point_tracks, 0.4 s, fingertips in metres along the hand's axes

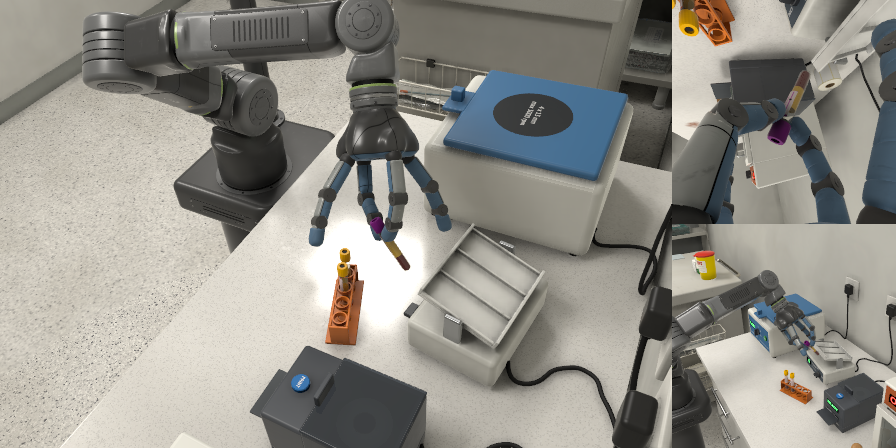R 59 7 767, 8 100 6, 38 3 -92, 7, tips 0 -10 146, 90 0 145, 0 14 146, -90 0 145. Camera 1628, -9 -72 -69
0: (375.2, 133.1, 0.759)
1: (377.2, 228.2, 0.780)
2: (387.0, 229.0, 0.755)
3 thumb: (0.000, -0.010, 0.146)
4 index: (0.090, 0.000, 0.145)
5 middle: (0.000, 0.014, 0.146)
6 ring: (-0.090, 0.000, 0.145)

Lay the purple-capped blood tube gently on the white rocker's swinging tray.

0: (389.0, 140.3, 0.760)
1: (424.4, 228.8, 0.771)
2: (422.9, 230.7, 0.752)
3 thumb: (0.000, -0.001, 0.142)
4 index: (0.089, 0.000, 0.145)
5 middle: (0.000, 0.002, 0.140)
6 ring: (-0.089, 0.000, 0.145)
